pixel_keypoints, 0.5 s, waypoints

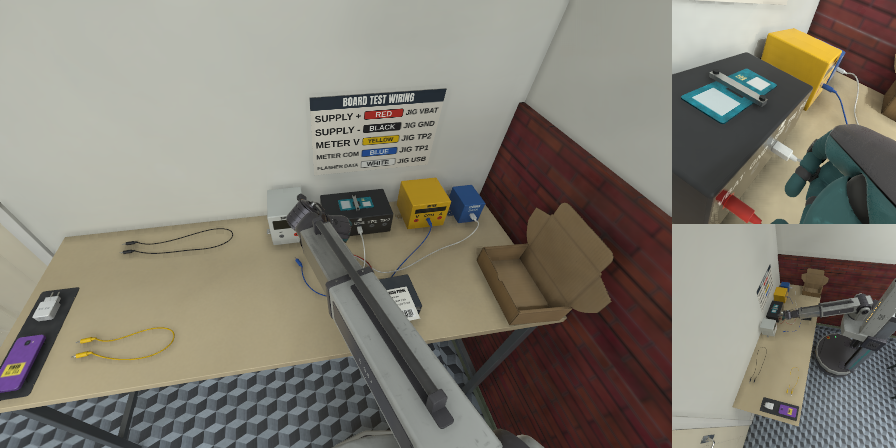R -3 33 1042, -9 44 89, 96 -20 20, 6, tips 17 30 104, 18 66 105, 7 36 86, -8 31 78, -18 32 69. Base. Head 0 46. Camera 849, 0 -69 -72

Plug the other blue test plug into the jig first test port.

R503493478493518481504515483t500500500i500500500m500501501r500500500l500500501 B500500500 E499500
